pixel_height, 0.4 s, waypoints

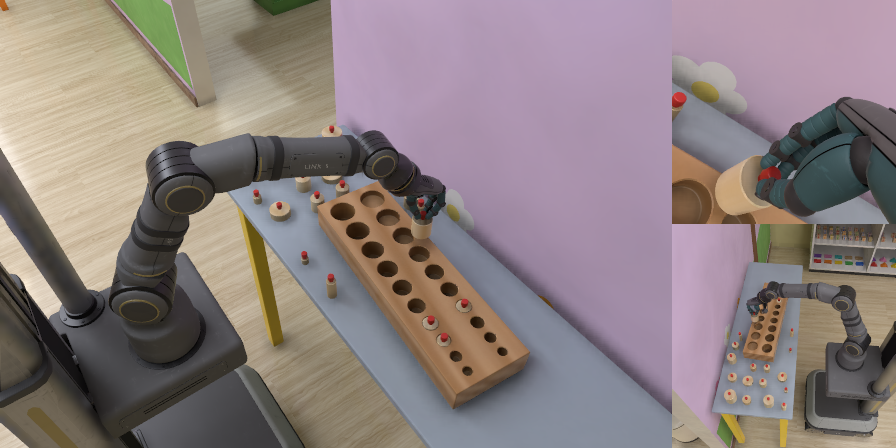R 139 798 756, 1 100 0, 95 -1 30, 6, tips 13 28 104, 20 46 106, 6 46 105. Base. Camera 939, -3 74 68, 100 4 0

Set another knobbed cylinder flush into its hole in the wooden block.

R390242133500500501494t501507498i499496499m500498499 B500500500
